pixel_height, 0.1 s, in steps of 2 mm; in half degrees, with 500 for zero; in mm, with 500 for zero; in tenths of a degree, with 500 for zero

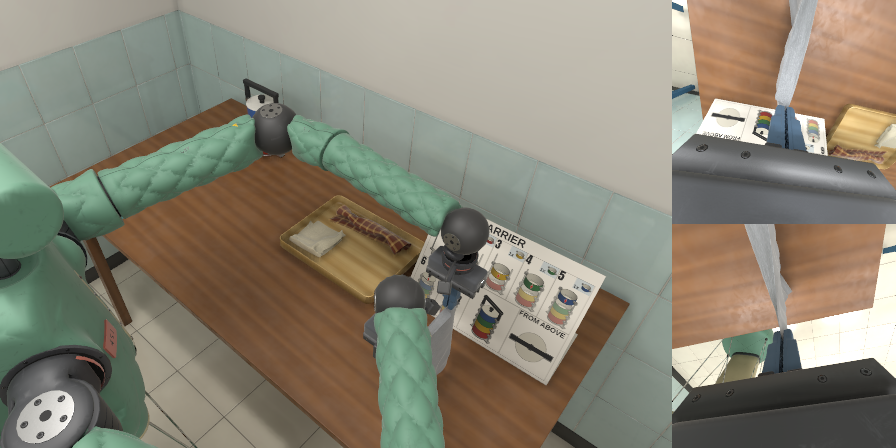R 102 907 568, 0 100 0, 75 0 -66, 2. L 237 890 720, 1 100 0, -75 0 66, 2. Base. Camera 1931, 0 68 74, 100 1 0

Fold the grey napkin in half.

R382368504500500500502 L440302513500500500502 B500500500
